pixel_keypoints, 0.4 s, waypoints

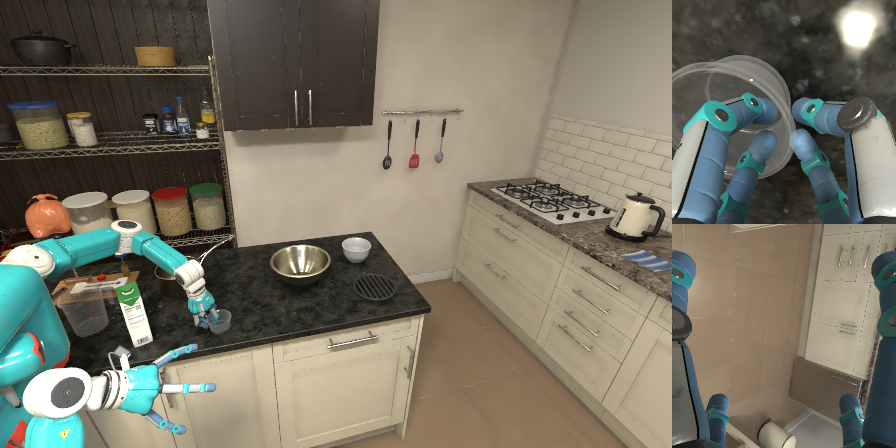R -293 320 680, 57 32 76, 82 -23 -52, 126, tips 0 -73 123, 72 0 123, 0 72 123, -72 0 123. L -444 342 1212, 12 86 49, -32 50 -80, 19, tips 0 16 123, 15 0 123, 0 -16 123, -14 0 123. Base. Camera 886, 1 -90 -44

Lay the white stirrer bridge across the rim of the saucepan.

R288745498330739499374742501 L356590490359648469377610520t500540500i542500500m500459501r457500501 B500500500
